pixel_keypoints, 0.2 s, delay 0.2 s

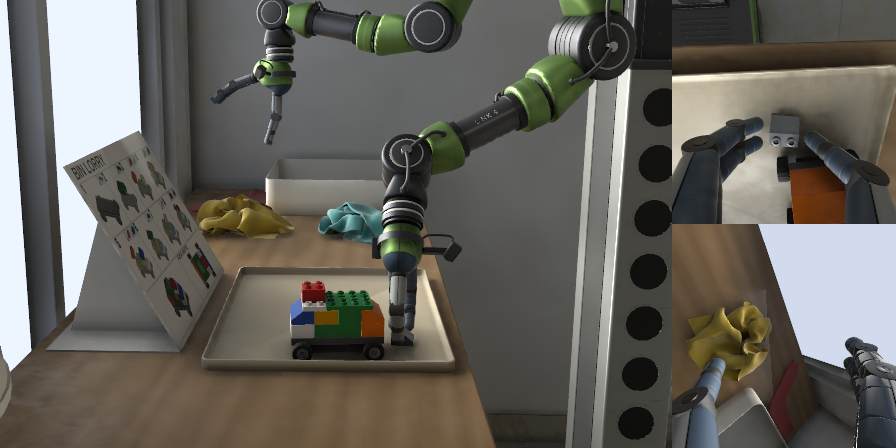R -202 -234 1968, -59 78 23, -77 -62 13, 126, tips 0 -75 146, 12 74 147, -12 74 147. L 92 148 1297, -1 98 21, -15 21 -97, 45, tips 0 32 145, 12 -31 147, -12 -30 147. Base. Camera 453, 1 -98 -22

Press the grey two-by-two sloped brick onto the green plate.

R439274500433371500383311500i500500500m500500500 L564532500561660507564645494t500490500i500511500m500510500 B500500500
